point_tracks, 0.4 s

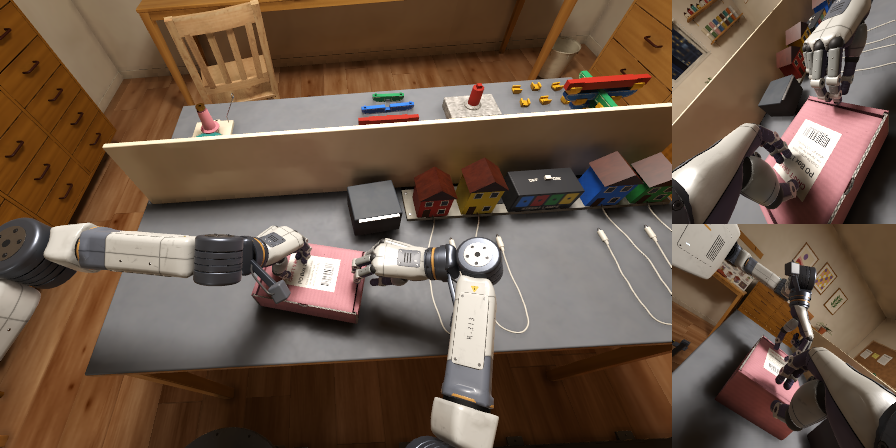R 65 114 650, -44 39 81, -88 -38 -29, 22, tips 15 28 124, 24 65 125, 6 65 125, -10 40 66, -22 39 59. L -90 89 671, 7 52 85, -60 70 -39, 30, tips 15 -24 124, 24 -69 125, 6 -69 125, -10 -41 66, -21 -39 59. Base. Camera 696, -5 -55 -83
0: (401.1, 261.2, 0.553)
1: (374.7, 281.0, 0.657)
2: (357.5, 274.4, 0.644)
3: (0.015, 0.028, 0.124)
4: (0.024, 0.065, 0.125)
5: (0.006, 0.065, 0.125)
6: (-0.010, 0.040, 0.066)
7: (-0.022, 0.039, 0.059)
10: (281.4, 237.1, 0.570)
11: (285.5, 273.1, 0.662)
12: (300.7, 255.5, 0.681)
13: (0.015, -0.024, 0.124)
14: (0.024, -0.069, 0.125)
15: (0.006, -0.069, 0.125)
16: (-0.010, -0.041, 0.066)
17: (-0.021, -0.039, 0.059)
base: (0.000, 0.000, 0.000)

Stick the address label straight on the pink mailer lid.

0: (395.3, 262.6, 0.562)
1: (370.2, 282.0, 0.666)
2: (353.1, 275.6, 0.653)
5: (0.006, 0.065, 0.126)
10: (283.2, 239.8, 0.581)
11: (287.0, 275.0, 0.673)
12: (301.8, 257.3, 0.692)
13: (0.015, -0.023, 0.124)
16: (-0.010, -0.041, 0.065)
17: (-0.022, -0.040, 0.059)
